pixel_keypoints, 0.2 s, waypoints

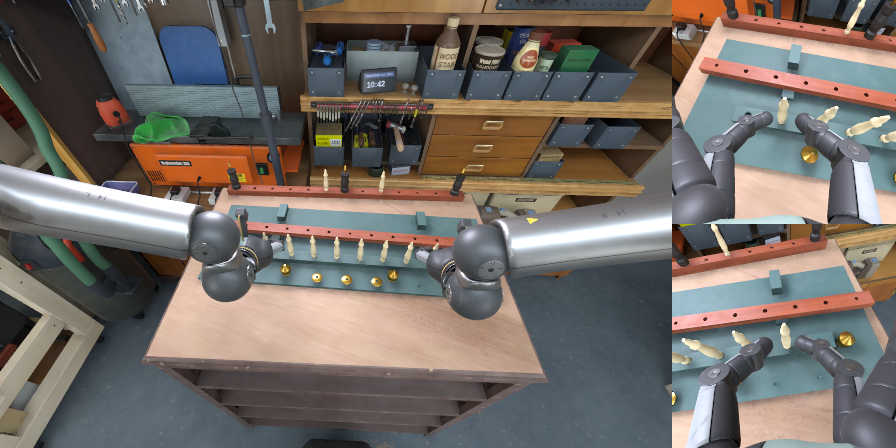R 235 65 659, 13 -16 98, 99 13 -11, 23, tips 0 -21 145, 23 103 129, 0 19 146, -23 103 129. L -176 43 684, -3 -17 98, 100 -3 2, 23, tips 0 21 145, 23 -103 129, 0 -19 146, -23 -102 129. Base. Head 3 48. Camera 648, 0 -67 -74

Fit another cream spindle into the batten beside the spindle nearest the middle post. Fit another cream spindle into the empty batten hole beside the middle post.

R613569526590542522611546521t500500500i500499501m500500500r500500500 L413549526436527522415529521t500500500i500500500m500500500r500500500 B500500500
